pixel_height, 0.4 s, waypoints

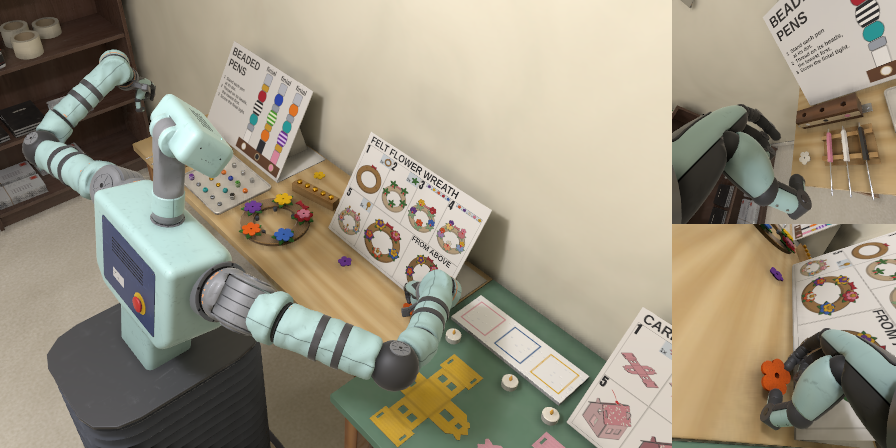R 185 1238 1077, -1 100 3, -27 -3 96, 15, tips 13 19 91, 14 57 92, 5 37 60. L -555 1027 1678, 0 100 0, -23 0 -97, 31, tips 13 -10 91, 13 -69 92, 5 -36 63. Base. Camera 1253, 0 66 75, 100 0 0

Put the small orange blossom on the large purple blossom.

R398292044500503499499t500501500i500498500m500500500 L147105225500500500501t500499500i500501500m500500500 B500500500
